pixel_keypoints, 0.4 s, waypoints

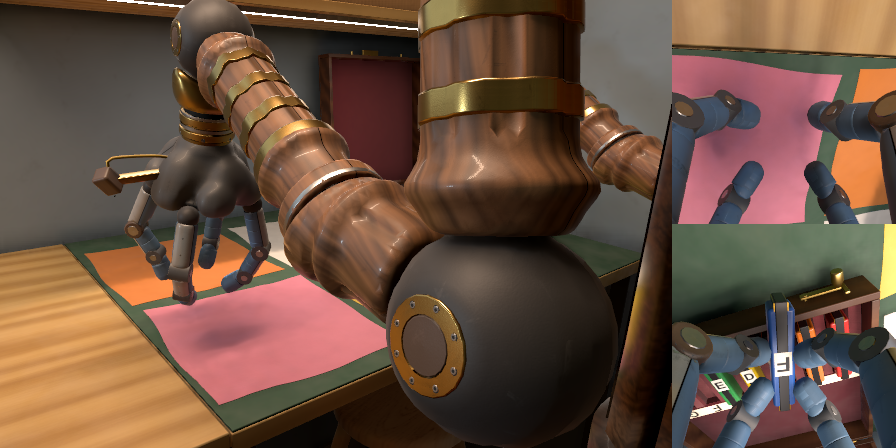R 255 -58 1063, -22 87 43, -89 -36 27, 31, tips 0 -27 176, 24 0 175, 1 24 175, -25 -1 175. L -172 61 671, -17 87 46, -98 -18 -3, 60, tips 0 40 179, 40 0 179, 0 -40 179, -40 0 179. Base. Camera 324, 3 -96 -28

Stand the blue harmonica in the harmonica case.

R680365579672449576655444564t500504498i495496498m495494497r506506497 L368442500328562500395580500t500499500i500500500m500500500r500500500 B500500500
